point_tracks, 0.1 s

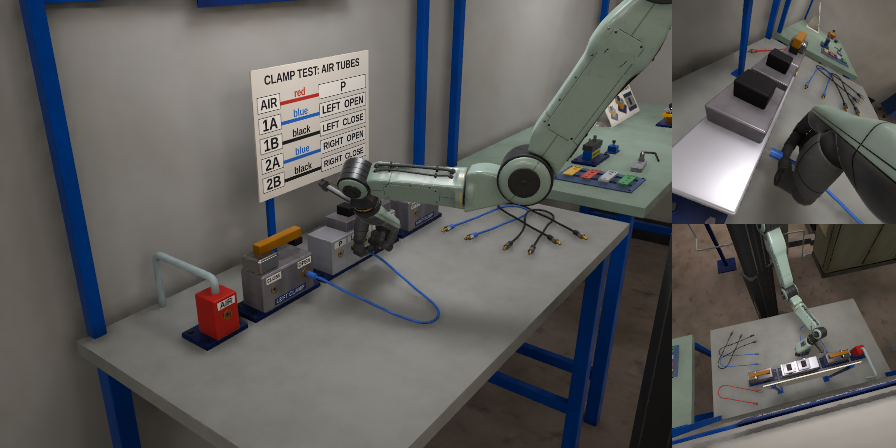R 75 76 1497, -18 89 42, 70 -19 69, 0, tips 22 47 128, 25 64 130, 8 54 76, -14 52 68. Base. Camera 689, -2 -92 -38
0: (376.1, 209.9, 1.446)
1: (363.2, 255.5, 1.490)
2: (368.7, 253.6, 1.504)
3: (0.022, 0.047, 0.128)
4: (0.025, 0.064, 0.130)
5: (0.008, 0.054, 0.076)
6: (-0.014, 0.052, 0.068)
base: (0.000, 0.000, 0.000)

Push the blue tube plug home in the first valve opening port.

0: (372.6, 208.6, 1.453)
1: (359.8, 254.0, 1.496)
2: (365.2, 252.1, 1.510)
3: (0.025, 0.068, 0.115)
4: (0.029, 0.044, 0.117)
5: (0.008, 0.055, 0.076)
